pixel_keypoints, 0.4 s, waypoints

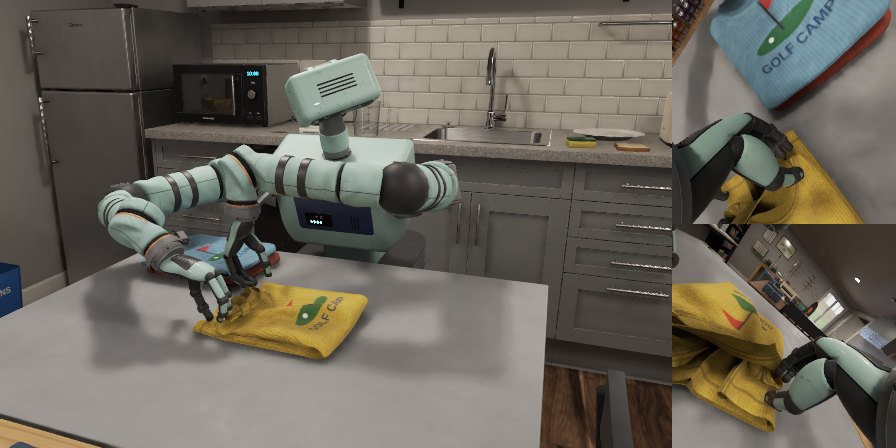R -197 147 940, 30 94 16, 79 -15 -60, 22, tips 13 22 104, 18 57 105, 3 57 105. L -144 99 1075, 55 83 3, 80 -52 -31, 23, tips 13 -22 104, 18 -57 105, 4 -57 105. Base. Camera 1242, 0 -96 -28

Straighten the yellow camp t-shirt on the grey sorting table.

R356519501354618514374626514t500499500i500501500m500500500 L391479484419567502396573502t500500500i500499500m500500500 B500500500
